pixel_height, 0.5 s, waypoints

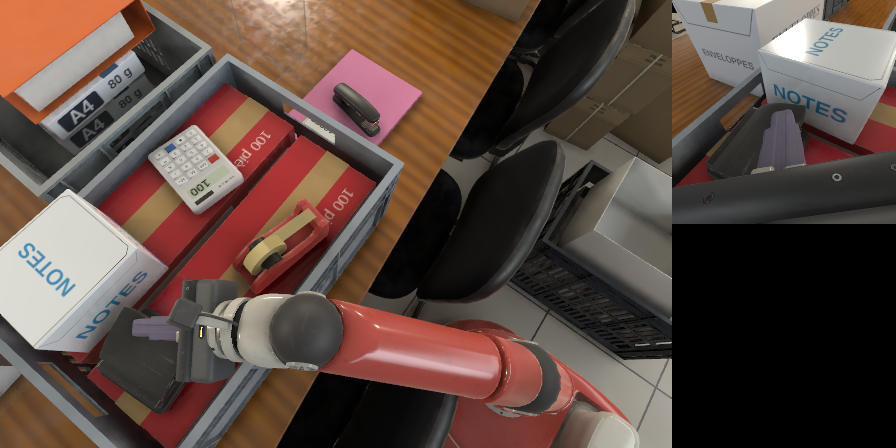R -228 507 48, -93 38 5, -1 -16 99, 0. Camera 808, 2 94 35, 100 -2 0

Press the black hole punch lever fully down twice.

R157324278500500500500
